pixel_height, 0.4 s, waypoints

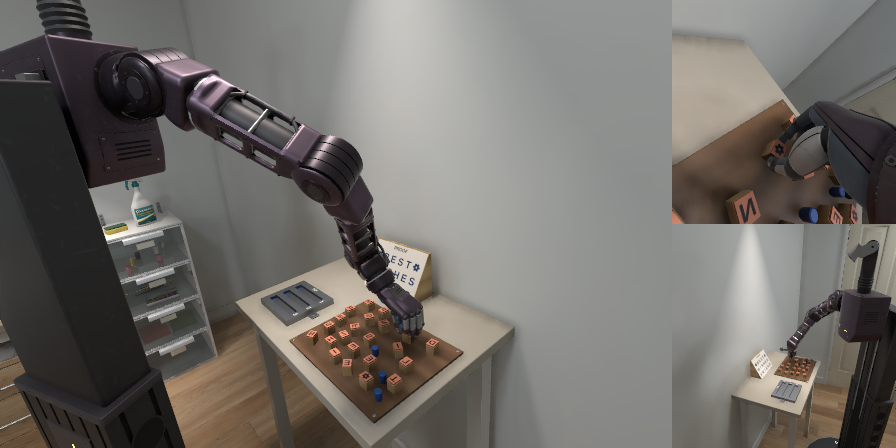R 106 466 628, 0 100 0, 79 0 -62, 11, tips 13 21 104, 13 54 105, 5 37 62, -8 34 56, -18 33 50. Base. Camera 491, -4 30 95, 99 11 0

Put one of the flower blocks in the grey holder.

R407330028500500500489t501512497i501490497m500500495r500500496l501500497 B500500500
